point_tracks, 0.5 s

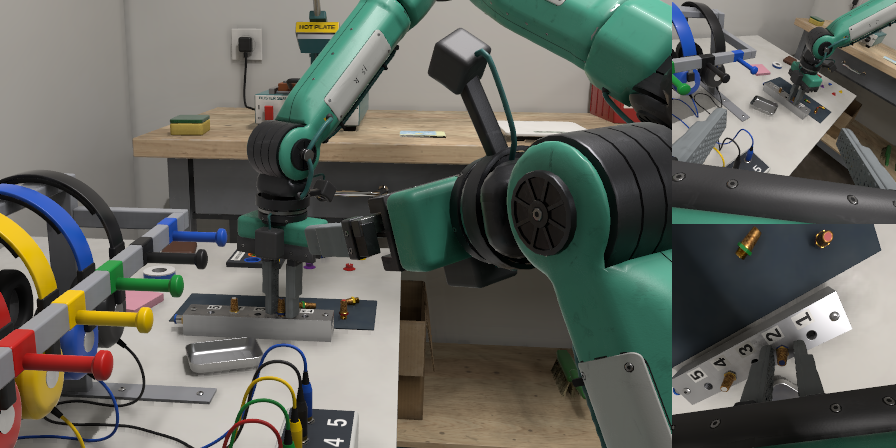R -72 109 970, -3 97 25, 91 13 -40, 20. L 41 -4 543, -43 4 90, 87 -25 43, 110. Camera 391, 1 -97 -25
0: (281.8, 217.2, 0.940)
1: (268.1, 302.1, 0.978)
2: (294.4, 307.3, 0.962)
10: (490.6, 209.2, 0.435)
11: (459.0, 197.4, 0.571)
12: (312.9, 240.2, 0.515)

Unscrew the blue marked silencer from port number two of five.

0: (281.7, 217.3, 0.941)
1: (281.2, 299.4, 0.990)
2: (279.9, 310.2, 0.951)
10: (490.3, 209.7, 0.435)
11: (458.8, 197.6, 0.571)
12: (312.6, 240.4, 0.515)
